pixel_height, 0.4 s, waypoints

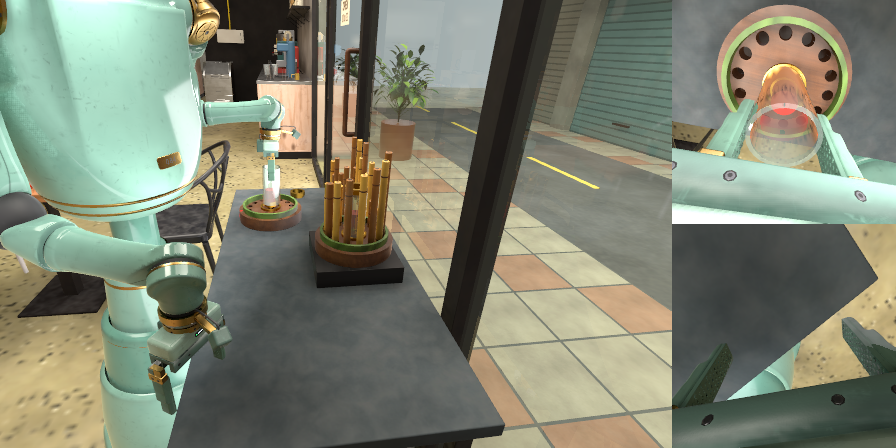R -219 509 444, 0 100 0, -38 0 -93, 110. L -206 402 1198, -3 100 0, 15 0 -99, 59. Base. Camera 567, 1 44 90, 100 -3 0

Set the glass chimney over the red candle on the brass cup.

R195376058 L269173165501500496490 B500500500
